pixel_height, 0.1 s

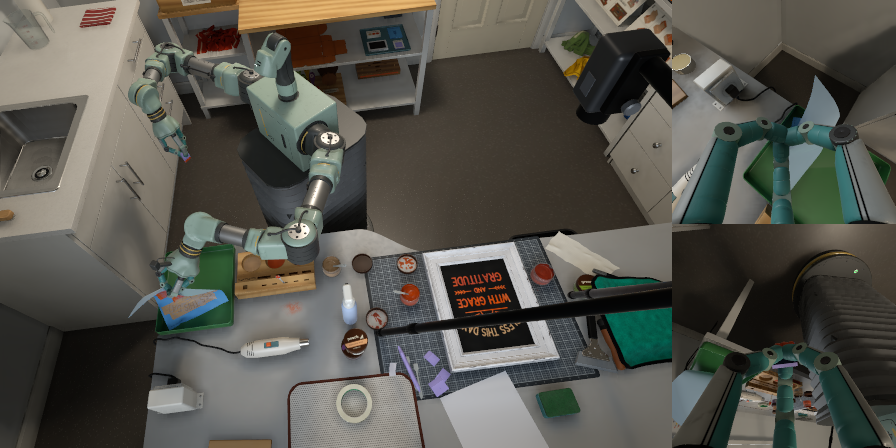R -642 1081 1020, 25 94 -24, 94 -17 30, 1, tips 0 -8 146, 7 1 146, -9 7 147. L -549 1052 452, -53 69 -49, -84 -36 40, 0, tips 0 7 132, 8 1 132, -3 -6 132. Base. Camera 1280, -6 84 53, 100 7 0

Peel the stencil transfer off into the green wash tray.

R182152199500500500499t500511495i485495492m515489490 L168291234500502500505t500488490i481506485m515512484
